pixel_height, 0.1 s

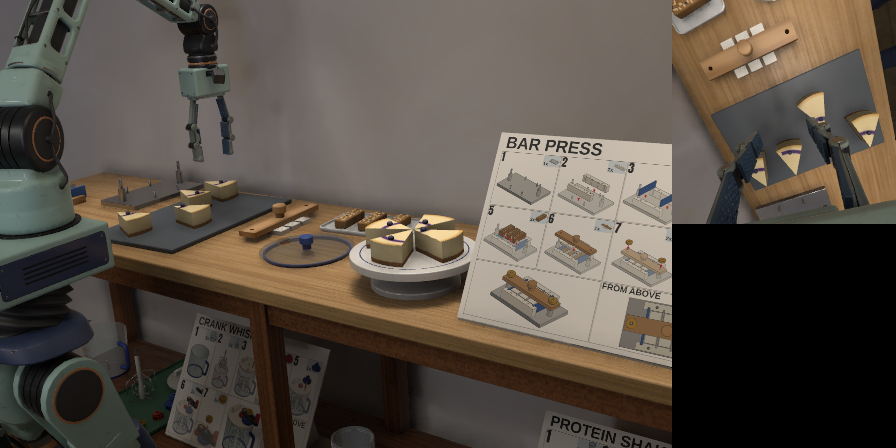R -303 371 1841, 0 100 -1, -69 -1 -73, 71. Base. Camera 538, -2 29 96, 100 8 0

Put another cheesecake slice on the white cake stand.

R198150156501501500500 B500500500
